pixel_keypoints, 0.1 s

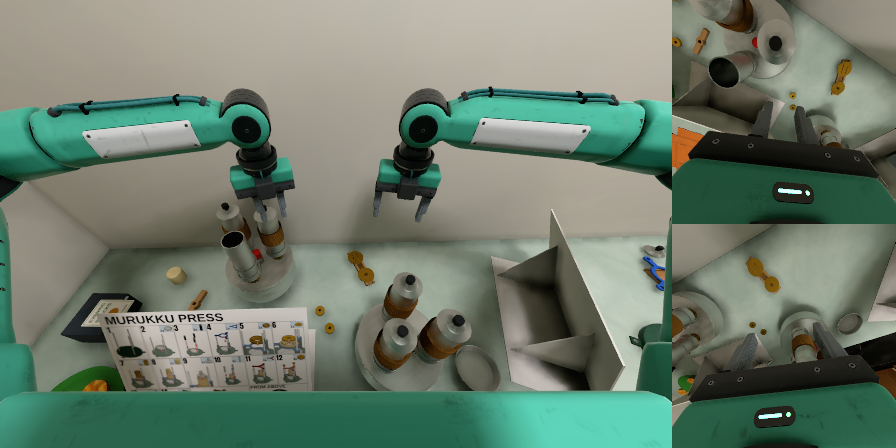R 139 -25 507, 0 68 73, 98 13 -13, 83. L -142 -25 508, 0 68 74, 95 -23 22, 33. Base. Head 0 47. Camera 718, 0 -68 -73

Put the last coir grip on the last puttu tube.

R572414499 L424414499 B505448489
